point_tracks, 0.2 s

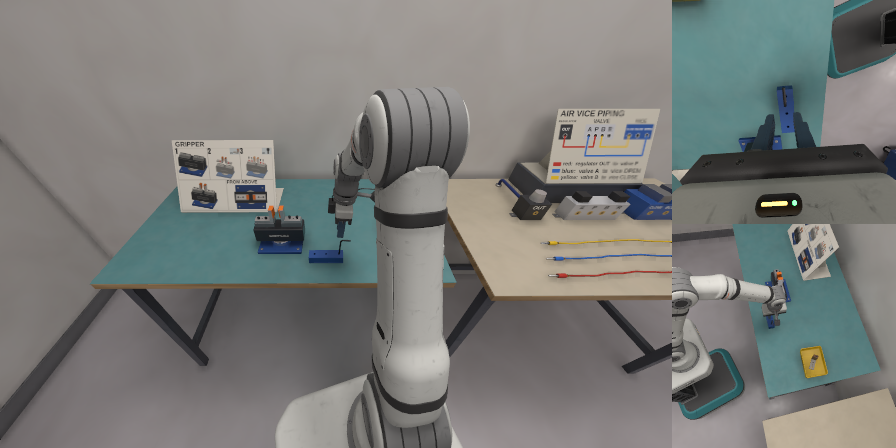R 14 20 778, -9 75 66, 0 66 -75, 26. Base. Head -17 41. Camera 669, 0 -75 -66
0: (343.4, 198.8, 0.699)
1: (339.2, 224.3, 0.796)
2: (339.5, 234.2, 0.761)
base: (0.000, 0.000, 0.000)
head: (-0.290, 0.722)

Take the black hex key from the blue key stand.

0: (345.0, 203.2, 0.707)
1: (340.7, 228.1, 0.803)
2: (341.0, 238.0, 0.768)
head: (-0.290, 0.721)
